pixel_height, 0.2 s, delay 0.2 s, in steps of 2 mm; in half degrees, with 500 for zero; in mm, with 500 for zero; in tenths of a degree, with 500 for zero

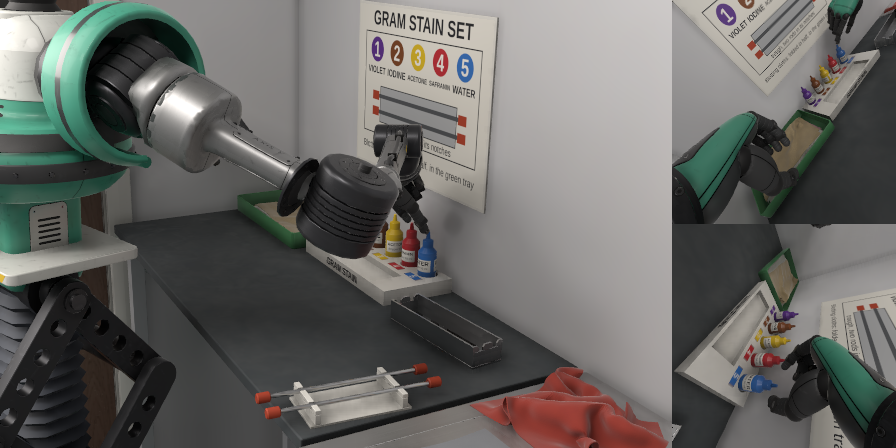R 138 444 1404, 49 83 25, -41 -3 91, 27, tips 15 18 125, 15 76 126, 6 43 74, -10 41 66, -21 39 59. L -211 406 1698, 24 97 0, -97 24 -1, 34, tips 15 -23 124, 21 -72 125, 4 -72 125, -13 -72 122, -27 -74 109. Base. Camera 1422, 0 31 95, 100 -1 0

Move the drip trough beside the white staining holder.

R407219496504531515509t500493500i500507500m500500500l500500500 L227155508500500500501t500500500i500500500m500500500r500500500l500500500 B500500500
